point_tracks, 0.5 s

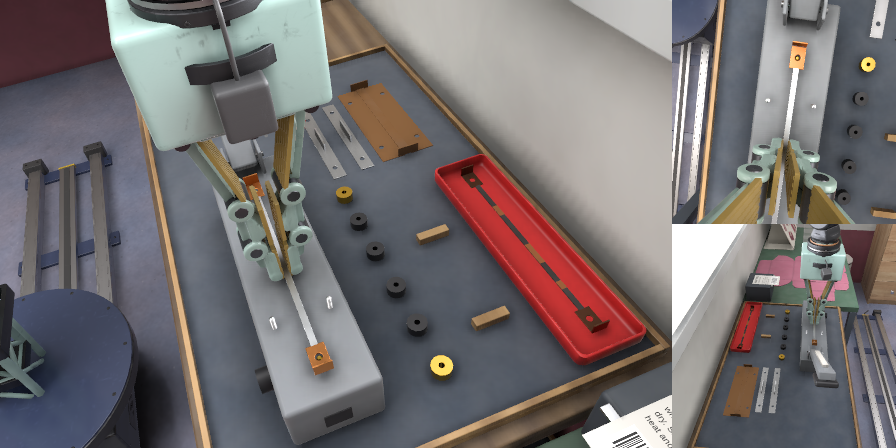R -52 24 491, 11 68 72, 93 -32 16, 4. Camera 1245, -11 -68 -72
0: (249.1, 145.8, 0.404)
1: (265.3, 253.5, 0.489)
2: (290.7, 244.8, 0.493)

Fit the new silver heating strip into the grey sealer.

0: (250.6, 152.1, 0.409)
1: (269.1, 257.0, 0.494)
2: (289.7, 249.9, 0.497)
